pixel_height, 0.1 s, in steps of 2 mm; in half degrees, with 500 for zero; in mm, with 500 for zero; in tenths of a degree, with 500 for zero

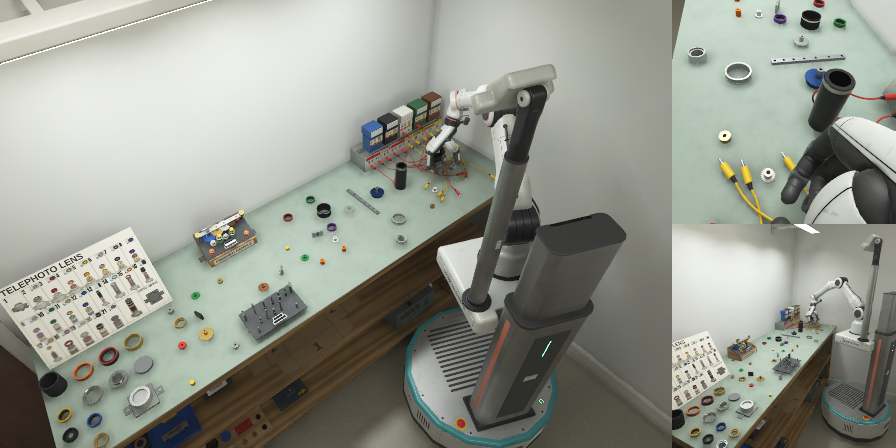R 388 1220 1454, 33 88 -34, -95 31 -9, 6, tips 25 47 154, 25 87 157, 9 62 105, -14 57 93, -30 55 84. Base. Camera 2110, -5 72 69, 100 7 0

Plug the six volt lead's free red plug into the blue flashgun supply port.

R452177437498482524499t500500500i500499500m500500500r500500500l501500499 B500500500
